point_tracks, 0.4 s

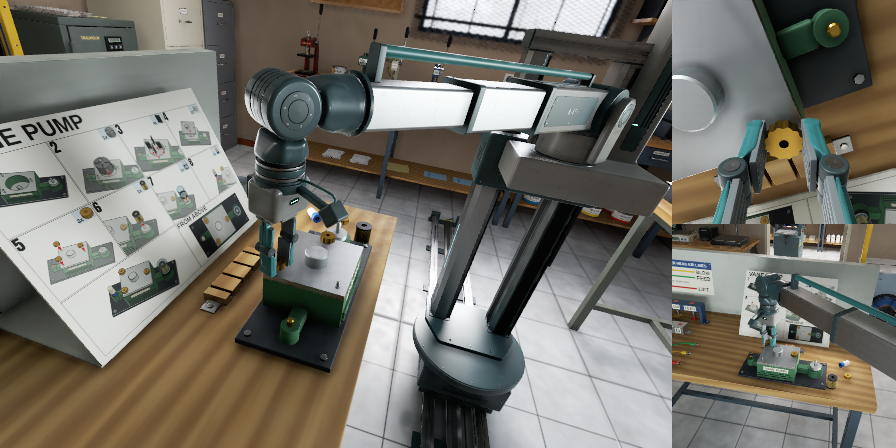R -89 54 511, -12 85 51, -57 36 -74, 24. Base. Camera 411, 12 -85 -51
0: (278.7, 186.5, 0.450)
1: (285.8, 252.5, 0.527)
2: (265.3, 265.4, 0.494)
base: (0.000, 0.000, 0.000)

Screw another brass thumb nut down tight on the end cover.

0: (278.0, 187.0, 0.450)
1: (281.8, 260.0, 0.511)
2: (268.5, 257.6, 0.512)
